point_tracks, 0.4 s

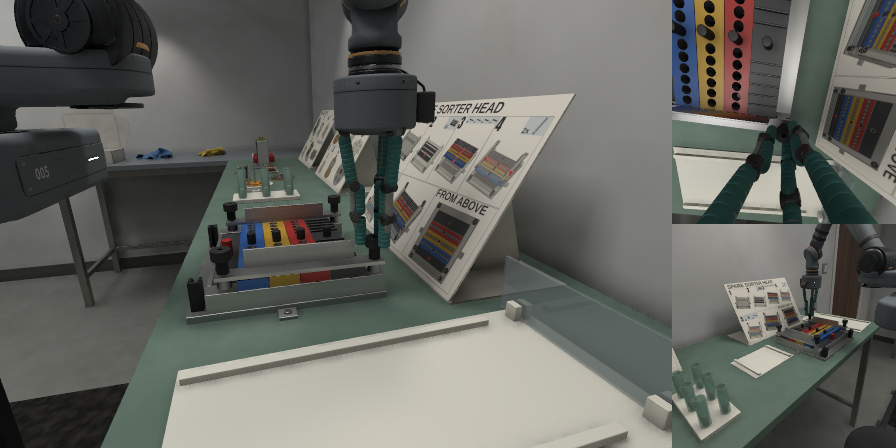R 53 14 486, 3 95 30, 43 -28 86, 23. Base. Camera 248, -2 -95 -30
0: (373.7, 143.1, 0.450)
1: (368.3, 237.9, 0.467)
2: (378.9, 228.3, 0.504)
base: (0.000, 0.000, 0.000)

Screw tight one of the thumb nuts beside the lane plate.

0: (371.9, 142.5, 0.448)
1: (360.0, 233.9, 0.481)
2: (383.9, 231.5, 0.487)
